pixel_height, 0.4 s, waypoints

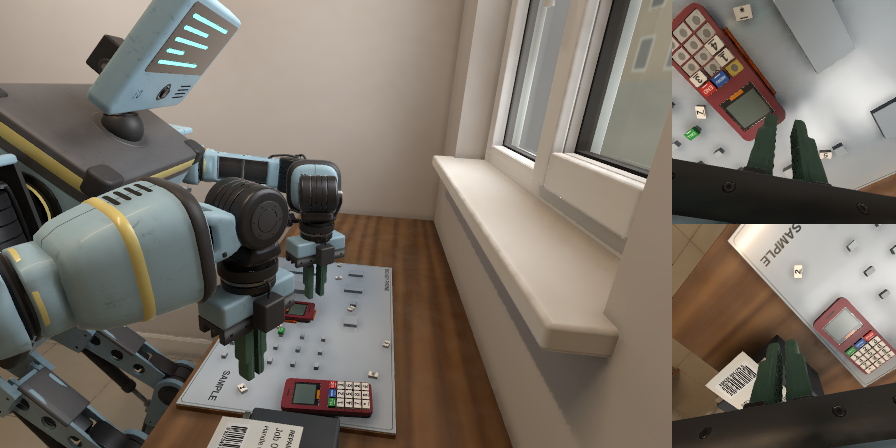R -94 346 405, 0 100 0, 60 0 80, 6. L -27 404 705, -1 100 -1, 82 1 57, 16. Base. Camera 460, 2 34 94, 100 -4 0

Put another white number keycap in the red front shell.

R251364114500500500502 L329291055500406501500 B500500500
